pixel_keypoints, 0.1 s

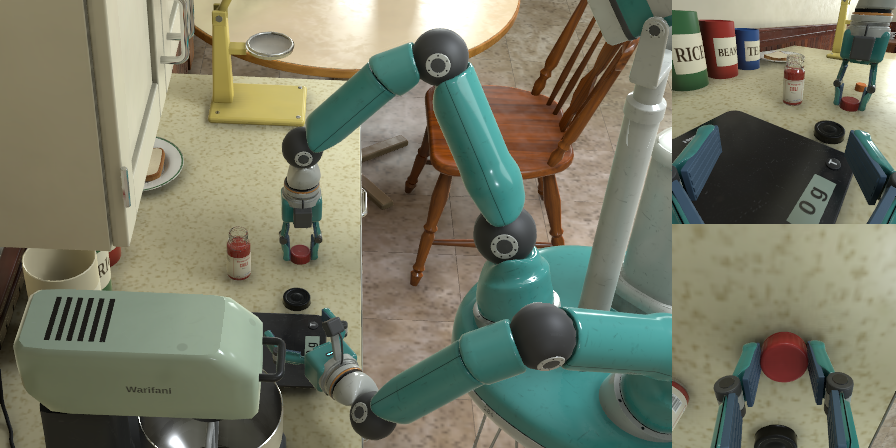R -66 49 2080, -4 78 63, 100 -3 10, 38. L -66 164 1828, -53 -52 67, 85 -30 43, 96. Camera 1362, 4 -78 -63

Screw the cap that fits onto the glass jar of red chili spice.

R465462500451539500476537500
